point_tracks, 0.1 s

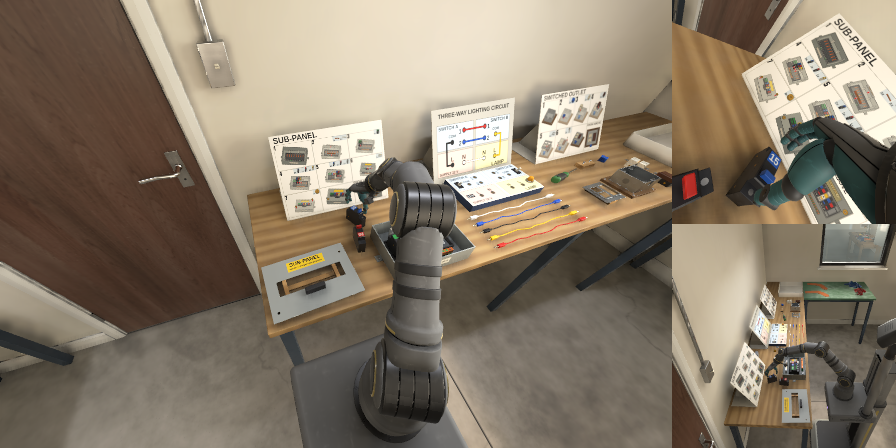R 72 -65 863, 0 68 73, -69 -53 49, 66, tips 13 0 105, 18 77 105, 3 79 105. Base. Camera 681, 0 -68 -74
0: (357.9, 176.4, 0.775)
1: (364.7, 210.7, 0.842)
2: (346.9, 198.5, 0.884)
3: (0.013, 0.000, 0.105)
4: (0.018, 0.077, 0.105)
5: (0.003, 0.079, 0.105)
base: (0.000, 0.000, 0.000)

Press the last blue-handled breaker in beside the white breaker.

0: (357.6, 179.1, 0.784)
1: (362.0, 211.2, 0.856)
2: (348.9, 202.2, 0.888)
3: (0.013, 0.012, 0.105)
4: (0.018, 0.065, 0.105)
5: (0.003, 0.067, 0.105)
